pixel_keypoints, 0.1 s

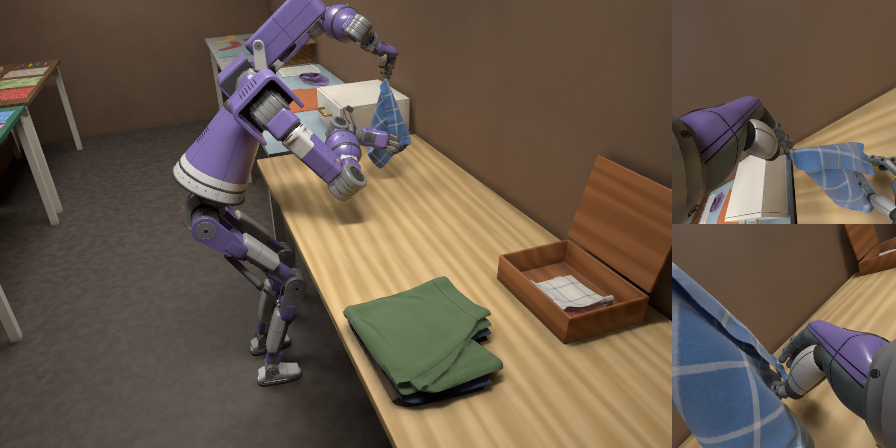R 202 -303 1913, 59 5 81, 77 28 -58, 32, tips 16 23 124, 21 70 126, 4 70 126, -12 71 121. L 177 -520 1832, 5 68 74, -85 41 -32, 0, tips 12 -47 123, 21 -51 126, 3 -50 125, -13 -46 122. Base. Camera 820, -5 -87 -49

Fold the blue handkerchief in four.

R537365501549373499559376502t499504500i500494500m500494500r500495500 Lt507472484i498521490m501509495r500499500 B500500500
